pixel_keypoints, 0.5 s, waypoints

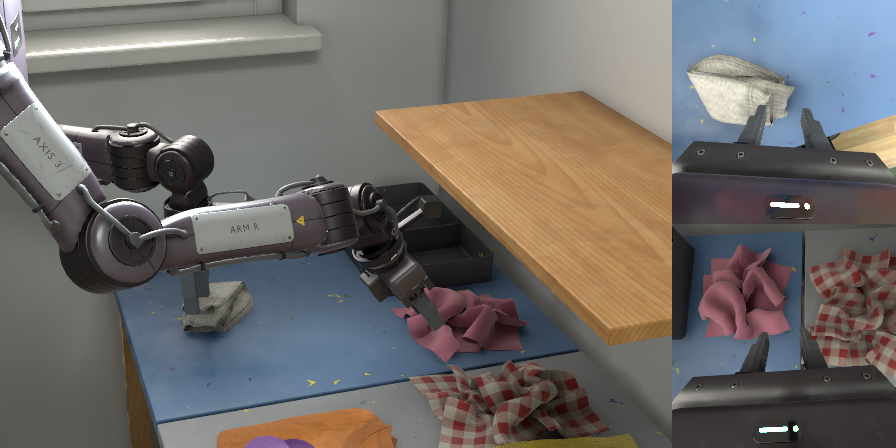R 126 122 1551, 49 66 57, 40 41 -82, 38. L -203 107 1634, 3 91 41, -16 41 -90, 43. Base. Camera 845, 1 -91 -42

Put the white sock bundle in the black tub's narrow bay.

R549546500 L354467504384599493344560514 B500500500
